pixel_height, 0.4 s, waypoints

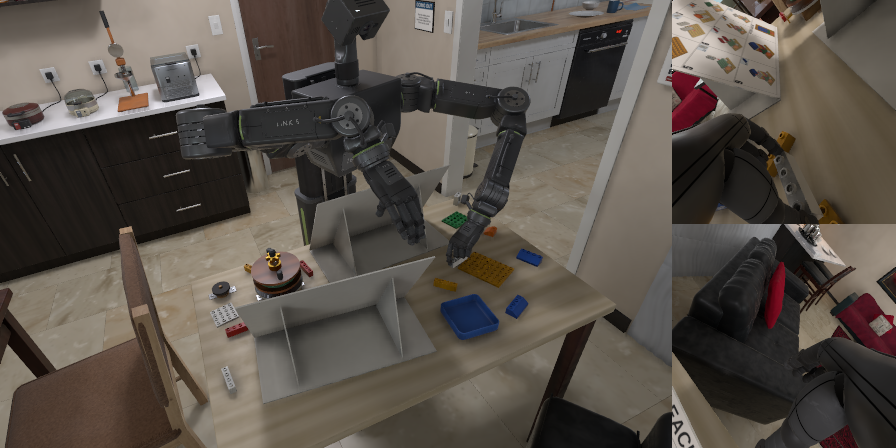R 79 417 588, 0 100 0, 62 0 -78, 81, tips 13 -10 103, 18 89 104, 3 90 105, -11 90 102, -24 88 86. L 288 762 882, 0 100 0, 81 0 59, 41, tips 13 -2 105, 12 -72 105, 5 -38 53, -9 -36 47, -18 -35 43. Base. Camera 817, -5 57 82, 100 8 0

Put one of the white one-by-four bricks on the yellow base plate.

R398222399 L498258059500483499485t501473498i502526496m500500501r500500500l501500501 B501500500
